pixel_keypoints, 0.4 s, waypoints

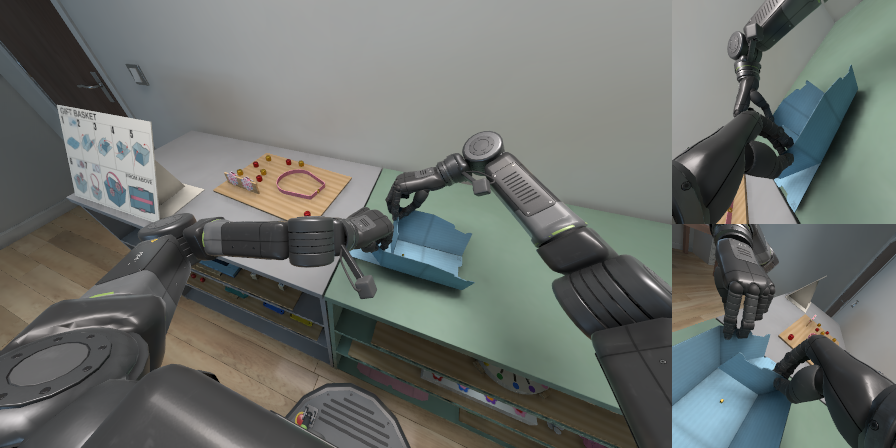R 157 -26 578, -23 71 67, -96 -29 -2, 0, tips 17 39 124, 26 49 125, 8 50 125, -10 43 56, -22 42 51. L 95 48 515, 22 41 89, -77 63 -10, 0, tips 16 -40 124, 27 -50 125, 8 -52 124, -10 -43 56, -22 -42 51. Base. Head 22 44. Camera 509, -2 -69 -73

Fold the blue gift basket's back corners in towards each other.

R582424501563485501556482501t502526487i493486494m497490494r500500500l501500500 L535491515539529508547526497t502475488i492513494m498510494r500501500l500500500
